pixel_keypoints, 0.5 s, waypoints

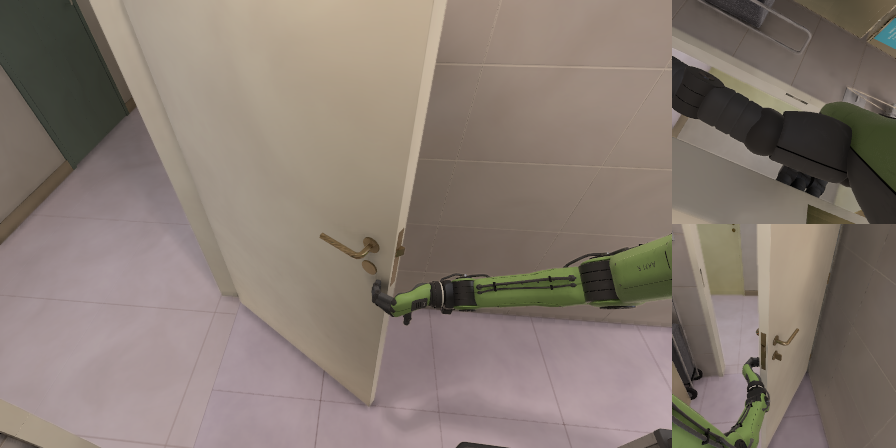R 96 166 903, -77 -34 53, -63 49 -60, 13, tips 123 12 37, 20 38 112, 5 40 109, -10 40 109. Camera 1686, -2 -69 -72

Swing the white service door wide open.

R597584560559554555554562563t500500500i500500500m500500500r500499499
